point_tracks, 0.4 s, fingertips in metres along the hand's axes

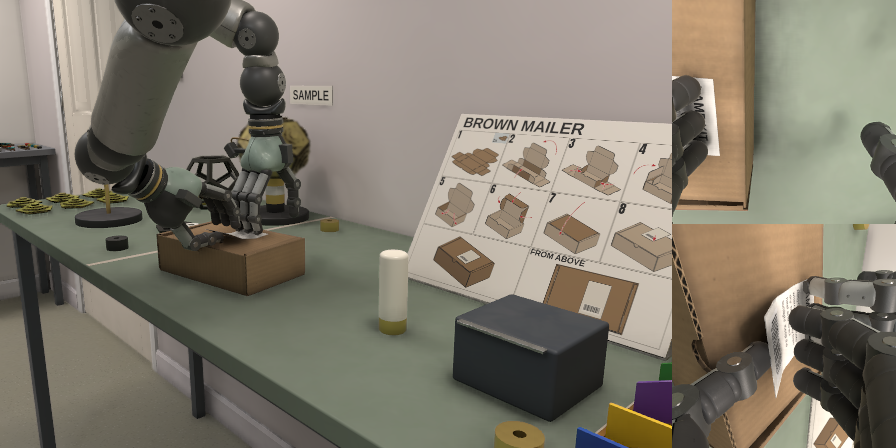R -190 5 982, 51 42 76, 35 -90 26, 12, tips 0 -16 144, 23 12 146, 0 14 147, -23 12 146. L -115 -14 1082, 4 96 26, 61 -23 76, 100, tips 0 59 145, 23 -58 146, 0 -58 146, -23 -58 146. Base. Camera 322, 0 -97 -23
0: (165.6, 192.9, 0.891)
1: (214.4, 235.1, 0.978)
2: (222.3, 217.4, 0.986)
3 thumb: (0.000, -0.016, 0.144)
4 index: (0.023, 0.012, 0.146)
5 middle: (0.000, 0.014, 0.147)
6 ring: (-0.023, 0.012, 0.146)
10: (266.4, 148.7, 1.051)
11: (292.8, 208.2, 1.128)
12: (246.9, 222.8, 1.036)
13 thumb: (0.000, 0.059, 0.145)
14 index: (0.023, -0.058, 0.146)
15 middle: (0.000, -0.058, 0.146)
16 ring: (-0.023, -0.058, 0.146)
base: (0.000, 0.000, 0.000)

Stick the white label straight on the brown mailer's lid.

0: (165.4, 193.0, 0.891)
1: (212.6, 239.1, 0.975)
2: (223.8, 213.9, 0.987)
3 thumb: (0.000, -0.026, 0.145)
4 index: (0.023, 0.016, 0.147)
5 middle: (0.000, 0.017, 0.147)
6 ring: (-0.023, 0.016, 0.147)
10: (266.3, 149.7, 1.051)
11: (293.0, 208.9, 1.128)
12: (247.0, 223.9, 1.037)
